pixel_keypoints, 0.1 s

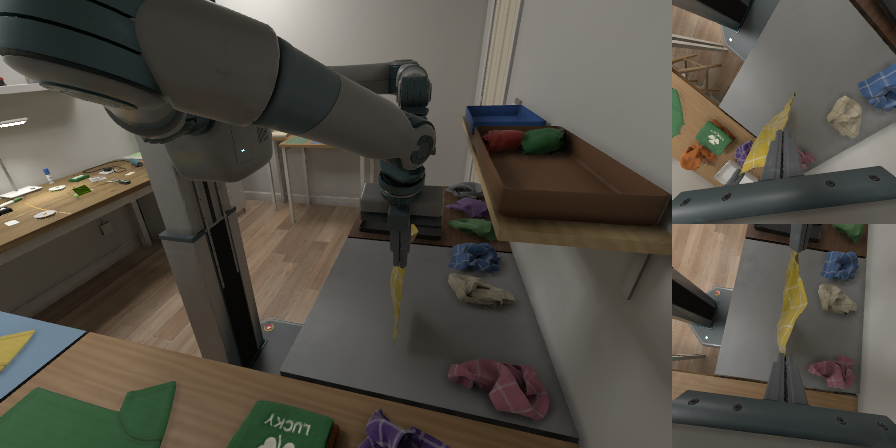R 125 67 621, 13 71 69, 96 8 -26, 2. L 177 -52 790, -2 99 16, 83 -8 55, 1. Camera 1377, -5 -89 -46

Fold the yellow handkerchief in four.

R565470503559547484567549486 L575402507574476500570476507
